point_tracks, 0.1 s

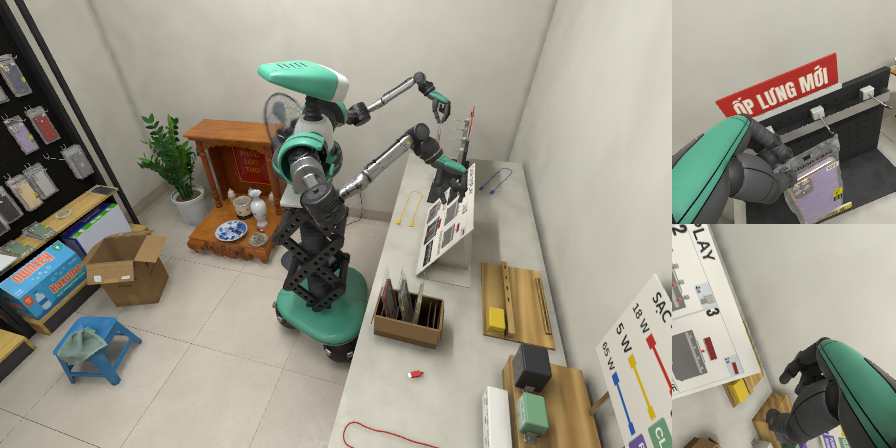R 348 -75 1034, 9 98 20, 100 -9 2, 19, tips 15 23 124, 15 71 126, 6 43 74, -10 40 66, -21 39 59. L 491 -486 1621, 4 95 30, -93 -7 37, 0, tips 15 -40 124, 23 -54 126, 6 -51 125, -10 -43 55, -22 -42 51. Base. Camera 1828, -5 -77 -63
0: (450.4, 157.2, 1.009)
1: (444.7, 198.5, 1.033)
2: (457.7, 197.2, 1.034)
3: (0.015, 0.023, 0.124)
4: (0.015, 0.071, 0.126)
5: (0.006, 0.043, 0.074)
6: (-0.010, 0.040, 0.066)
7: (-0.021, 0.039, 0.059)
10: (440.9, 92.3, 1.585)
11: (437.4, 119.6, 1.625)
12: (441.9, 119.5, 1.618)
13: (0.015, -0.040, 0.124)
14: (0.023, -0.054, 0.126)
15: (0.006, -0.051, 0.125)
16: (-0.010, -0.043, 0.055)
17: (-0.022, -0.042, 0.051)
base: (0.000, 0.000, 0.000)

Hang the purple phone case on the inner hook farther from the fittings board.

0: (450.4, 157.2, 1.009)
1: (444.7, 198.4, 1.033)
2: (457.8, 197.2, 1.034)
5: (0.006, 0.044, 0.074)
6: (-0.010, 0.041, 0.065)
10: (445.7, 95.1, 1.619)
11: (442.3, 121.8, 1.659)
12: (446.7, 121.7, 1.652)
13: (0.014, -0.052, 0.119)
14: (0.022, -0.049, 0.123)
15: (0.006, -0.045, 0.121)
16: (-0.010, -0.044, 0.055)
17: (-0.021, -0.041, 0.051)
